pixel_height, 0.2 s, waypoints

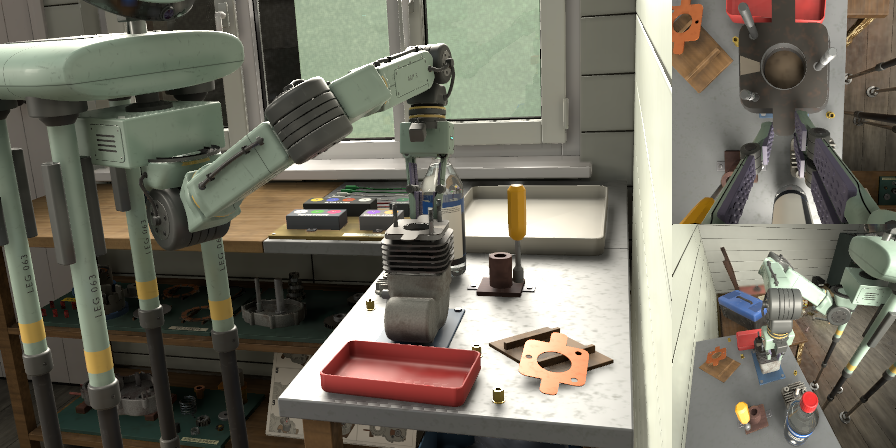R 129 348 1349, -8 97 -23, -95 0 32, 22. Base. Camera 536, -2 26 97, 100 8 0

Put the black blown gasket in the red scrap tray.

R425203195500500500491 B500500500
